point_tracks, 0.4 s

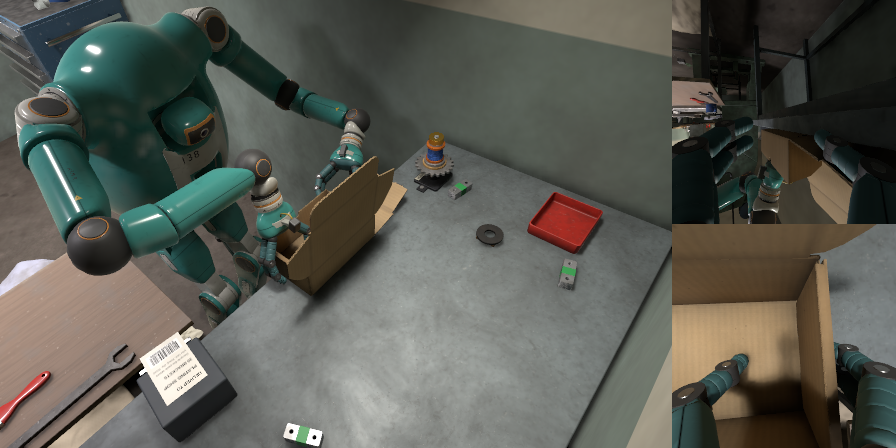R -90 86 953, 30 84 46, -68 52 -51, 78, tips 0 -48 145, 12 48 147, -12 47 147. L 1 -71 1134, -25 91 -33, 92 11 -38, 67, tips 0 43 145, 12 -41 146, -12 -42 147. Base. Camera 1614, -10 -68 -72
0: (273.7, 216.1, 0.898)
1: (309.8, 250.0, 0.978)
2: (276.9, 275.8, 0.928)
3: (0.000, -0.048, 0.145)
4: (0.012, 0.048, 0.147)
5: (-0.012, 0.047, 0.147)
10: (346.6, 155.8, 1.173)
11: (351.2, 197.1, 1.118)
12: (320.3, 194.2, 1.151)
13: (0.000, 0.043, 0.145)
14: (0.012, -0.041, 0.146)
15: (-0.012, -0.042, 0.147)
base: (0.000, 0.000, 0.000)

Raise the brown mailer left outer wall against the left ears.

0: (276.7, 220.4, 0.909)
1: (311.2, 254.8, 0.991)
2: (275.8, 280.8, 0.933)
3: (0.000, -0.055, 0.146)
4: (0.012, 0.047, 0.147)
10: (347.8, 147.7, 1.145)
11: (344.2, 189.1, 1.097)
12: (330.5, 190.5, 1.133)
13: (0.000, 0.019, 0.141)
14: (0.012, -0.023, 0.145)
15: (-0.012, -0.024, 0.145)
